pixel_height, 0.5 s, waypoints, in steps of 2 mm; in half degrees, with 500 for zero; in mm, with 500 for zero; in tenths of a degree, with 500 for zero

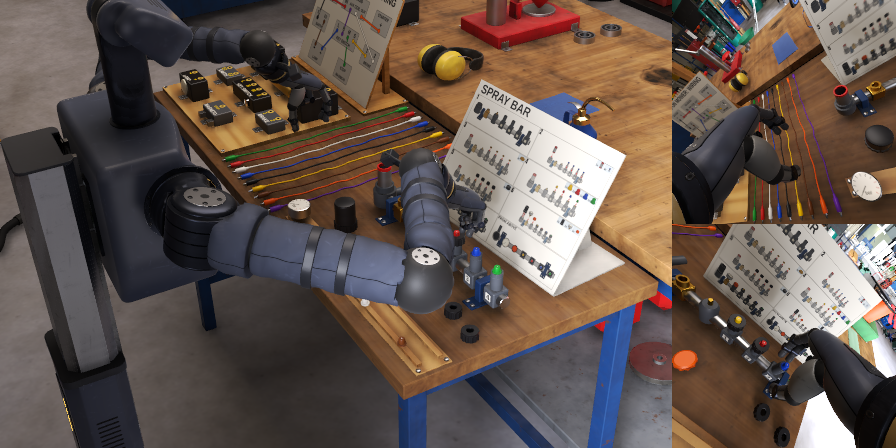R 177 989 1451, 1 100 1, 77 -1 63, 44, tips 15 18 125, 24 76 125, 6 76 125, -10 40 66, -21 39 60. L -103 923 1823, 0 100 0, -80 0 -61, 60, tips 15 -9 124, 24 -84 125, 6 -85 126, -10 -40 66, -21 -39 60. Base. Camera 1985, -3 55 84, 100 5 0

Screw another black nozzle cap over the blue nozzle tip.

R453257487499457500501t500500500i500499500m500500500r500501499l501500499 L309119531500500500499t500500500i500500500m500500500r500500500l499500499 B500500500
